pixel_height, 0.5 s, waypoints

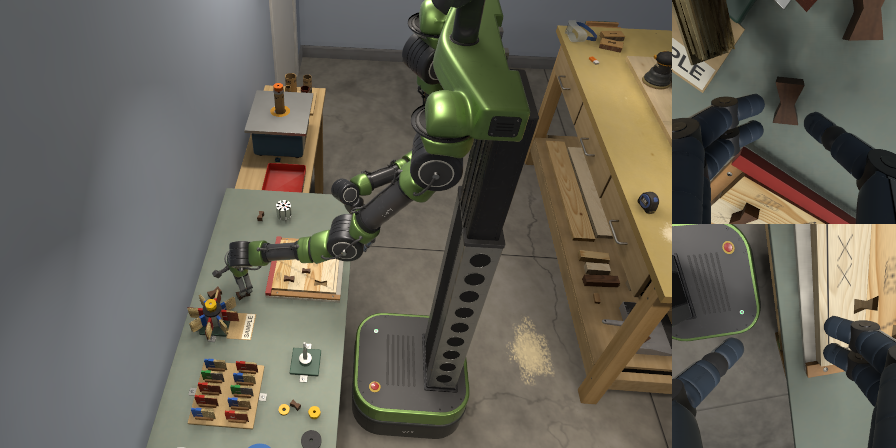R 76 1482 1287, -16 98 -12, -98 -15 9, 62, tips 0 -41 146, 12 38 146, -12 38 146. L -302 1516 1136, 2 100 -3, -51 4 86, 31, tips 0 24 145, 12 -23 146, -12 -23 147. Base. Camera 1575, 1 73 68, 100 -1 0

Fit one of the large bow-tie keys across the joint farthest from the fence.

R353245094500500500501t500501499m500500500 L242291024500500500487t500493499i500505499m500506499 B500500500
